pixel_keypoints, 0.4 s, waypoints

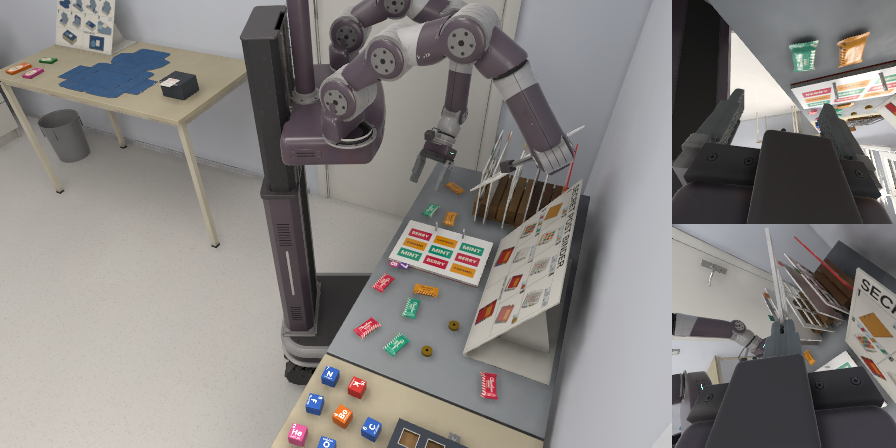R 487 -173 1163, 33 -16 93, 52 86 -3, 3. L 277 -126 1529, -35 92 14, 59 34 -74, 94. Base. Camera 1016, -5 -75 -66

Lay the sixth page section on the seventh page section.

R652470527666439506667448510 L604382500 B500500500
